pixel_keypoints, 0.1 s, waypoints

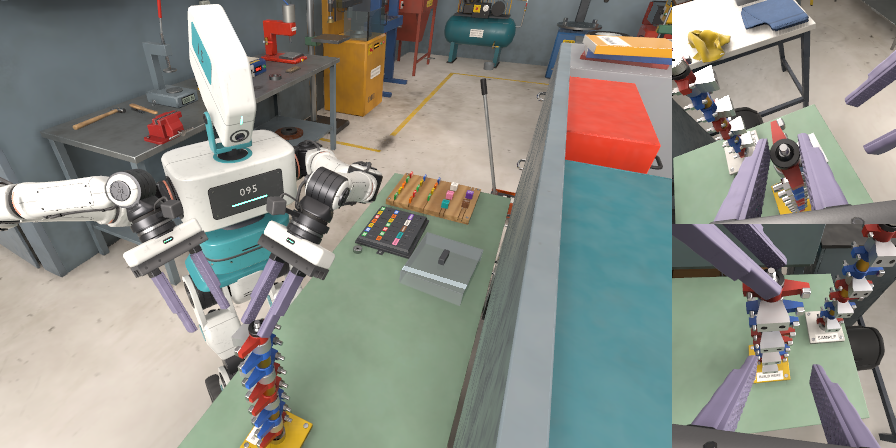R -237 165 727, 44 88 17, -64 45 -63, 60. L -133 169 674, -46 89 -1, -75 -38 54, 33. Base. Camera 917, 0 -82 -58

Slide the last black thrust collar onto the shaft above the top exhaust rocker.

R337548500389613501352652500 L454552500407628509436663490 B500500500
